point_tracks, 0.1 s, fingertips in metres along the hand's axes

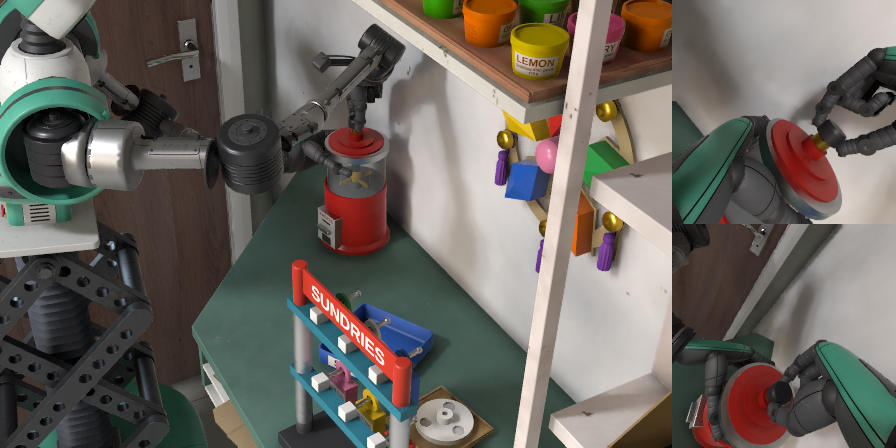R 39 -195 1821, 1 82 58, -24 -56 79, 12, tips 16 28 124, 15 66 126, 7 45 63, -9 41 57, -21 41 51. L 36 -130 1865, 95 28 -11, -25 55 -80, 96, tips 15 14 122, 21 -112 120, 4 -110 124, -12 -110 120, -29 -104 102. Base. Camera 1147, 0 -82 -57
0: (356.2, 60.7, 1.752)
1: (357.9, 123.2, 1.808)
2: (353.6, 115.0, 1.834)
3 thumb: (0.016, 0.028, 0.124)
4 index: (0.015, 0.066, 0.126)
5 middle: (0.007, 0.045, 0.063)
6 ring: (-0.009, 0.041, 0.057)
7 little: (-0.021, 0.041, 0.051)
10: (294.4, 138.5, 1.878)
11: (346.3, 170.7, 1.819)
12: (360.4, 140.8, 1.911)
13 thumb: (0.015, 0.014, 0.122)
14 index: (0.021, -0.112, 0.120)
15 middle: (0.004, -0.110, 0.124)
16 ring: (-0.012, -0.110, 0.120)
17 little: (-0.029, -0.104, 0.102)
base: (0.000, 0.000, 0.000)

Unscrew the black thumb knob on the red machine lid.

0: (355.5, 60.7, 1.751)
1: (358.2, 120.9, 1.814)
2: (352.1, 116.6, 1.828)
3 thumb: (0.016, 0.043, 0.120)
4 index: (0.018, 0.047, 0.119)
6 ring: (-0.010, 0.042, 0.056)
10: (294.2, 138.2, 1.878)
11: (346.2, 170.1, 1.819)
12: (360.2, 140.8, 1.911)
13 thumb: (0.012, -0.011, 0.126)
14 index: (0.021, -0.106, 0.122)
15 middle: (0.005, -0.093, 0.126)
16 ring: (-0.012, -0.102, 0.122)
17 little: (-0.028, -0.101, 0.104)
